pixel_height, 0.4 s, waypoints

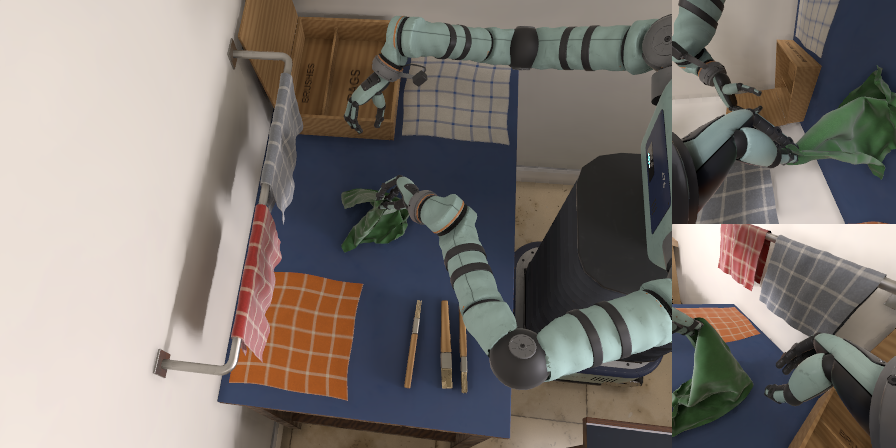R -36 1149 701, 2 91 -41, -96 -9 -27, 26, tips 13 20 105, 18 59 106, 4 59 105. L -10 1178 533, -69 72 -1, 11 9 -99, 0, tips 12 -34 105, 20 -41 105, 4 -40 105. Base. Camera 1364, -8 92 38, 100 9 0

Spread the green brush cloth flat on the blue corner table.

R377126185506497505499t500500500i500501500m500500500 L378222172511512474500t501483494i496509496m500505497 B500500500
